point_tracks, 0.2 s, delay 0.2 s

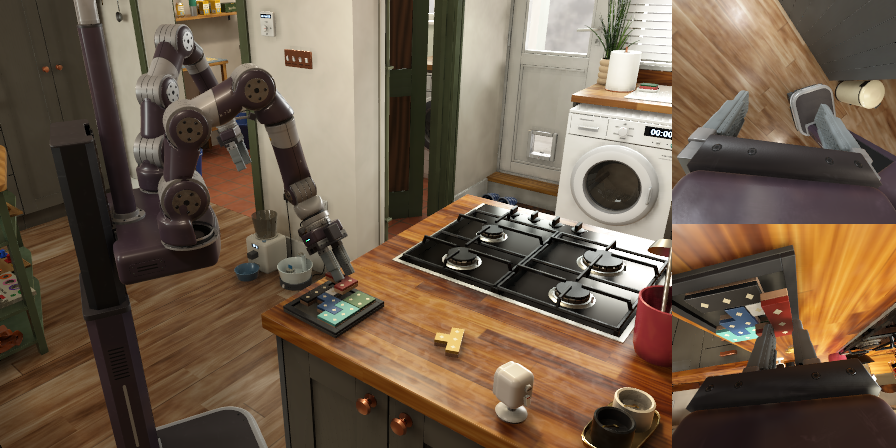R 17 117 1398, 46 89 -2, 68 -34 65, 26. L -306 -201 1942, 36 89 27, -3 30 -95, 94. Base. Camera 754, -3 -91 -42
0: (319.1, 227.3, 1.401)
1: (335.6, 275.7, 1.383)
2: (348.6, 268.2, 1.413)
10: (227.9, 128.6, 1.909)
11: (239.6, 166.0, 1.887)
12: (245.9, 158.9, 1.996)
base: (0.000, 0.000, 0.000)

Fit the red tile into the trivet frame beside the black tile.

0: (318.0, 229.8, 1.403)
1: (336.3, 277.1, 1.389)
2: (346.5, 271.1, 1.413)
